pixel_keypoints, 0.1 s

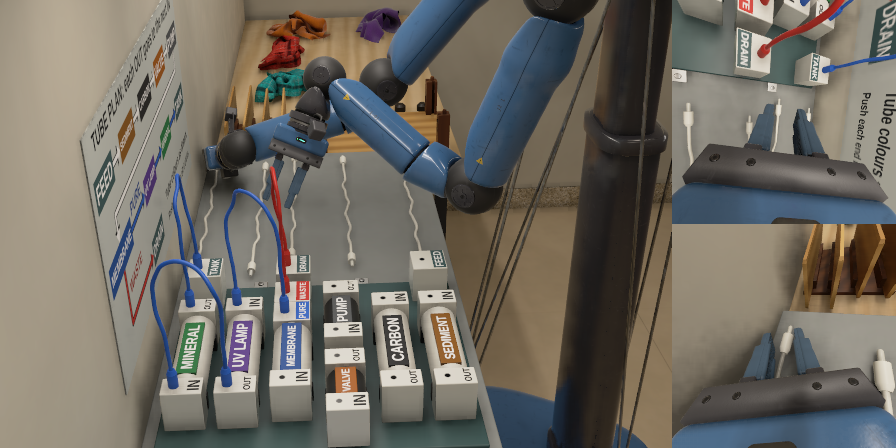R -269 -141 2001, -33 6 94, 93 -16 33, 29. L -101 -47 1546, -37 93 6, -93 -36 -11, 29. Base. Camera 848, -3 -88 -48

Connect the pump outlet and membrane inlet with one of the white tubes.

R392396501377407503385406498 L466364500 B500500500
